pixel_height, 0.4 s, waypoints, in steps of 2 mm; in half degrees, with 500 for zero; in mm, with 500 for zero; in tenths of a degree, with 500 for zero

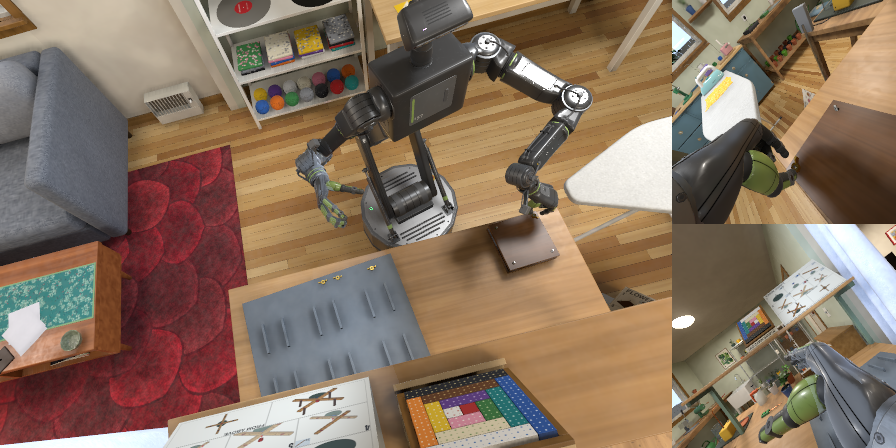R -94 1016 507, 90 8 -43, -39 -32 -86, 96, tips 15 -12 123, 21 106 124, 4 106 125, -13 107 122, -28 104 102. L 502 1294 577, 0 100 -2, -99 0 16, 9, tips 15 -29 124, 16 -64 125, 6 -44 74, -10 -41 66, -21 -39 60. Base. Camera 2226, -12 91 40, 99 14 0

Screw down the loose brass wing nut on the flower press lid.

R351203605500500500500 L536211464501495500499t501499500i499501500m500500500r500500500l500500500 B500500500
